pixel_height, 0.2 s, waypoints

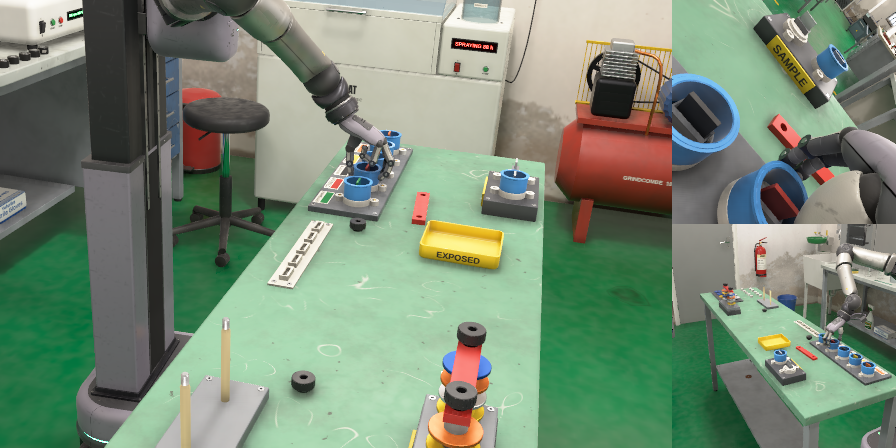R 93 531 1469, 1 100 0, 97 -1 -23, 44, tips 11 11 104, 21 67 105, 5 68 105, -9 36 46. Base. Camera 576, 3 40 92, 100 -6 0

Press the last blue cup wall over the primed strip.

R366171044500500500502t500498500i500502500m500502500r500500500 B500500500
